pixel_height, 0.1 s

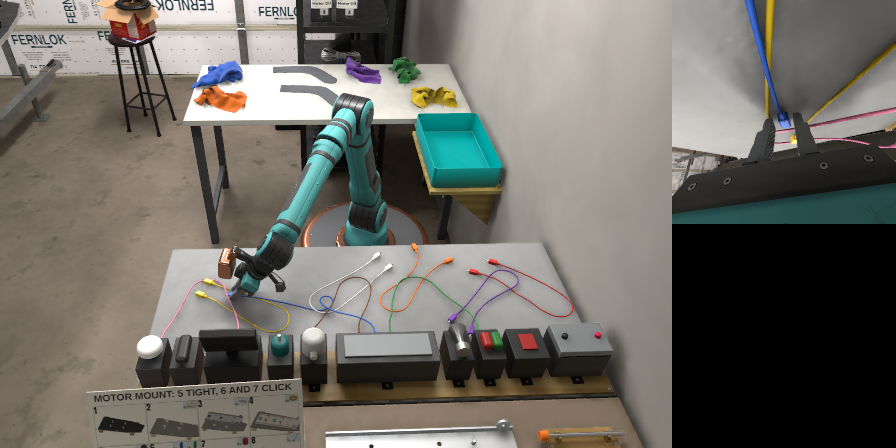R -283 1190 1084, -59 81 5, -8 0 -100, 26. Camera 1209, 1 65 76, 100 -1 0

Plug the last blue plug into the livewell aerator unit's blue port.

R233292017500500500501
